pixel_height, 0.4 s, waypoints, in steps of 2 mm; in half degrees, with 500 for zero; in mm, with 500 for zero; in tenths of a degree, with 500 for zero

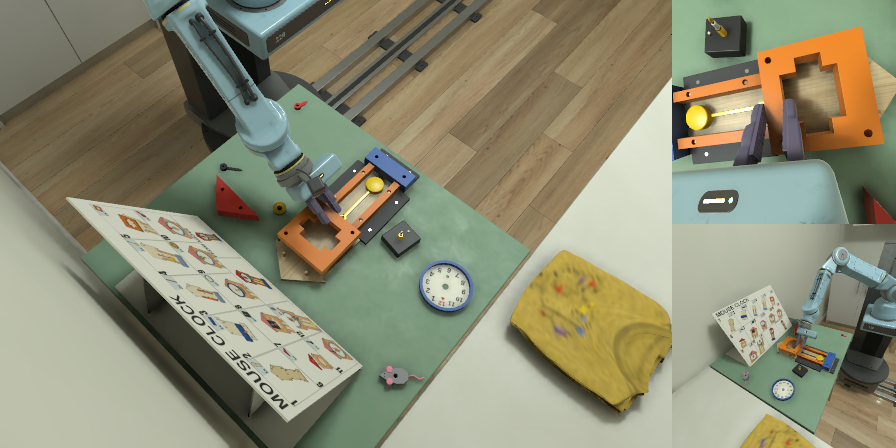R -8 804 433, 54 68 -49, -67 0 -74, 19. Base. Camera 1610, 1 89 46, 100 -1 0

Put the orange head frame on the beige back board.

R325220394499500500481 B500499500
